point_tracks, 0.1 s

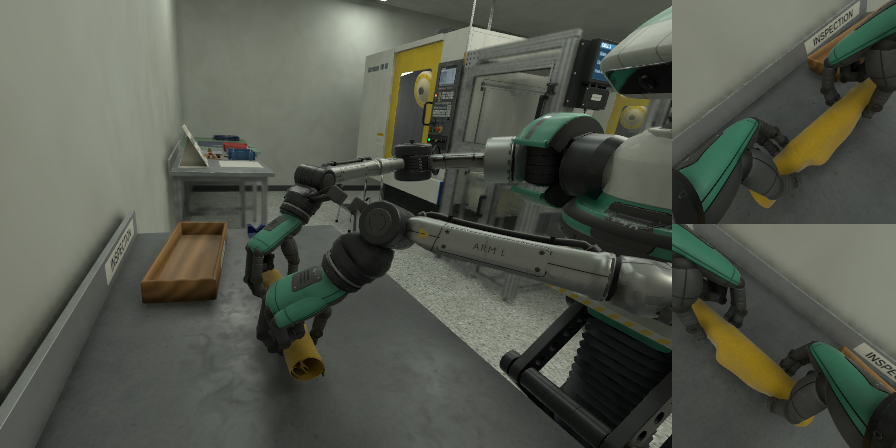R -110 120 603, 4 99 16, -82 12 -56, 30, tips 18 19 125, 24 67 125, 9 62 126, -10 40 62, -21 40 56. L -61 162 475, -9 87 48, 99 4 12, 28, tips 19 -20 125, 24 -66 126, 2 -60 126, -10 -41 57, -22 -41 52. Base. Camera 1233, 8 -95 -30
0: (268.9, 223.7, 0.585)
1: (286.1, 286.6, 0.617)
2: (260.1, 293.1, 0.589)
3: (0.018, 0.019, 0.125)
4: (0.024, 0.067, 0.125)
5: (0.009, 0.062, 0.126)
6: (-0.010, 0.040, 0.062)
7: (-0.021, 0.040, 0.056)
10: (294.7, 268.6, 0.418)
11: (308.8, 337.5, 0.478)
12: (274.3, 337.5, 0.472)
13: (0.019, -0.020, 0.125)
14: (0.024, -0.066, 0.126)
15: (0.002, -0.060, 0.126)
16: (-0.010, -0.041, 0.057)
17: (-0.022, -0.041, 0.052)
base: (0.000, 0.000, 0.000)

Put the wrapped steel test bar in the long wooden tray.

0: (269.5, 205.1, 0.574)
1: (283.2, 270.9, 0.603)
2: (264.5, 275.1, 0.583)
3: (0.019, 0.057, 0.112)
4: (0.021, 0.048, 0.119)
5: (0.006, 0.043, 0.117)
6: (-0.010, 0.040, 0.059)
7: (-0.021, 0.040, 0.054)
10: (296.0, 243.6, 0.407)
11: (305.1, 317.3, 0.466)
12: (280.5, 317.0, 0.463)
13: (0.019, -0.058, 0.111)
14: (0.022, -0.045, 0.119)
15: (0.005, -0.041, 0.117)
16: (-0.010, -0.042, 0.057)
17: (-0.021, -0.042, 0.051)
